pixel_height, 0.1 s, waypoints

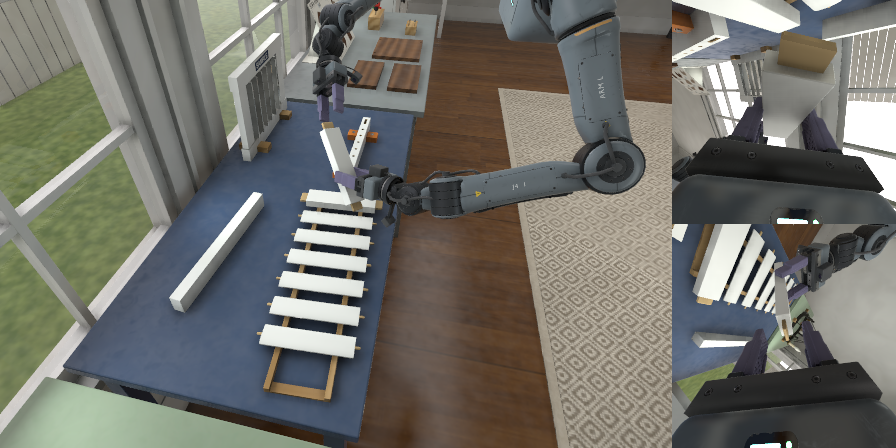R -12 496 956, 5 52 -85, 62 -68 -39, 50. L 32 599 820, -71 20 68, -70 -28 -65, 53. Base. Camera 767, 0 68 73, 100 0 0

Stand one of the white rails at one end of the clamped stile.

R331117262 L347174167500500500490 B500500500
